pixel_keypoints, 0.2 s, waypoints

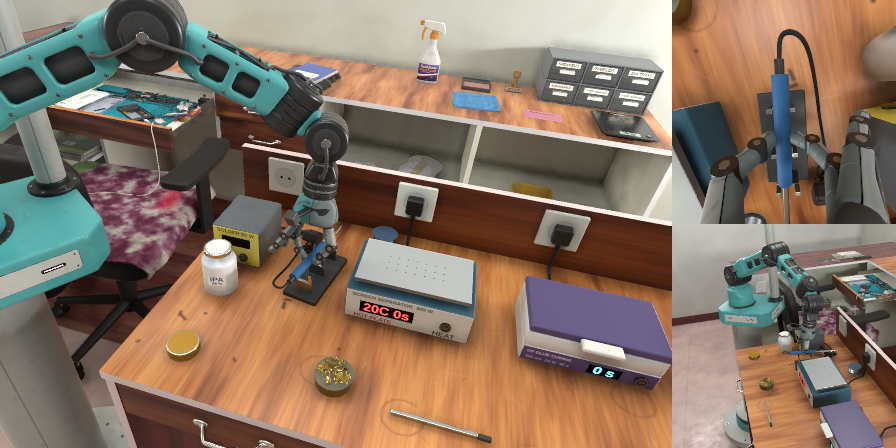R -48 59 847, -15 90 41, -90 -30 33, 11, tips 0 -14 121, 19 70 120, 0 11 122, -19 66 121. Camera 611, 6 -82 -57

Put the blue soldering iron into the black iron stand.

R482459500477551502468545498t500509497i500504497m500486494r500500500
